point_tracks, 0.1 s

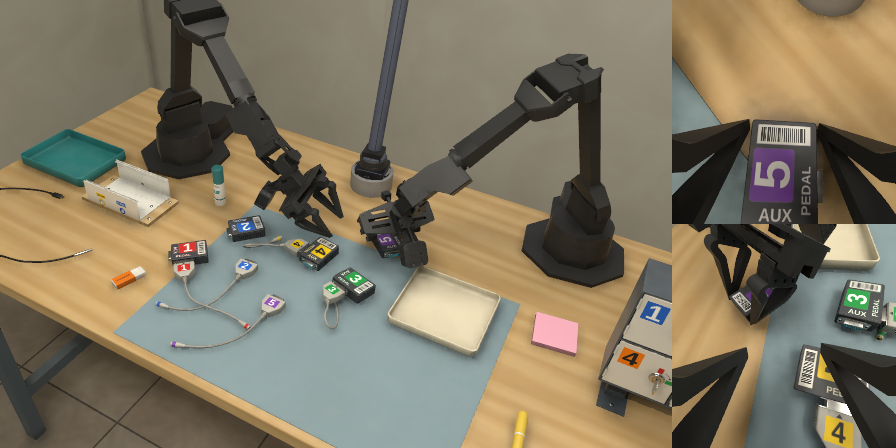R -8 -1 1237, 60 74 30, -33 58 -75, 66. L 101 22 1283, -19 38 91, 95 -17 27, 62. Camera 828, 4 -78 -62
0: (294.5, 177.8, 1.200)
1: (337.8, 210.6, 1.269)
2: (323.7, 234.9, 1.205)
10: (398.9, 211.0, 1.174)
11: (400.1, 230.0, 1.294)
12: (364.5, 236.8, 1.271)

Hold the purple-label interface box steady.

0: (294.5, 177.8, 1.200)
1: (337.8, 210.7, 1.269)
2: (323.8, 234.8, 1.205)
10: (398.9, 211.1, 1.174)
11: (395.4, 230.9, 1.291)
12: (369.4, 235.9, 1.274)
